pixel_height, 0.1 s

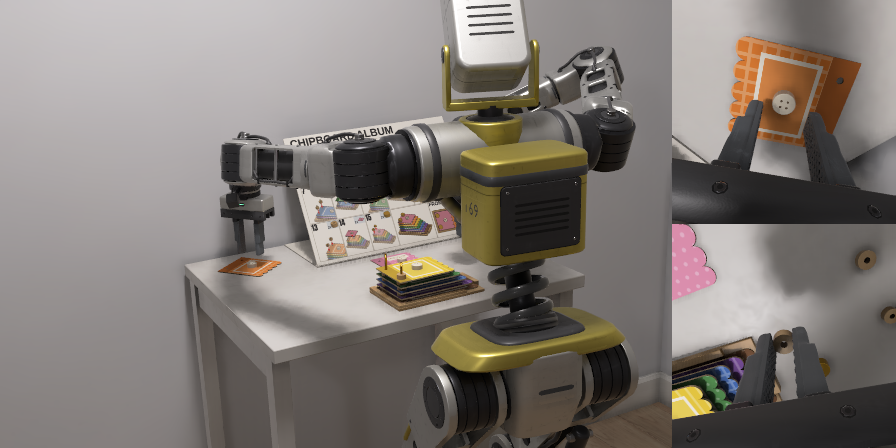R 245 568 1816, 0 100 1, 94 0 33, 16. L -222 607 1886, 0 100 0, -90 0 45, 36. Base. Camera 653, -2 29 96, 100 5 0

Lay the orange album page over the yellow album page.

R450218117499497499493 L250247046 B500500500
